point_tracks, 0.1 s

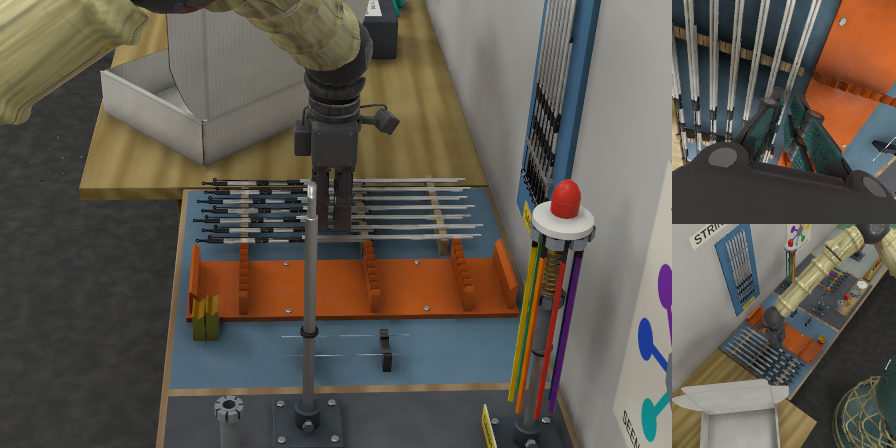R -7 -13 1422, -3 84 54, 6 54 -84, 12. Camera 820, 3 -84 -54
0: (332.4, 131.7, 1.357)
1: (329.3, 206.7, 1.436)
2: (330.7, 219.9, 1.409)

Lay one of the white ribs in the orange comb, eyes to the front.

0: (332.4, 135.4, 1.360)
1: (329.3, 210.1, 1.438)
2: (330.7, 223.3, 1.411)
